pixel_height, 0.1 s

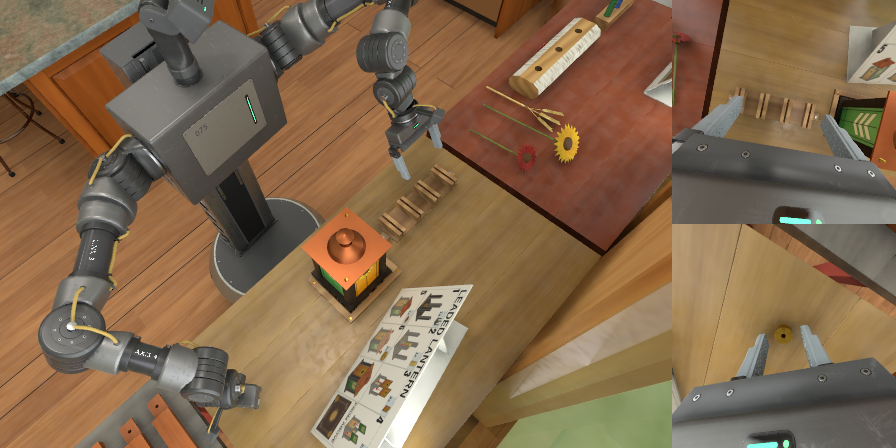R -314 1116 119, 0 100 0, -100 0 10, 46. L 135 898 643, 33 90 -29, -71 3 -71, 110. Base. Camera 1142, -7 88 46, 100 8 0

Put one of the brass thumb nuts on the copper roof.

R246399016500500500500 L420158245 B500500500
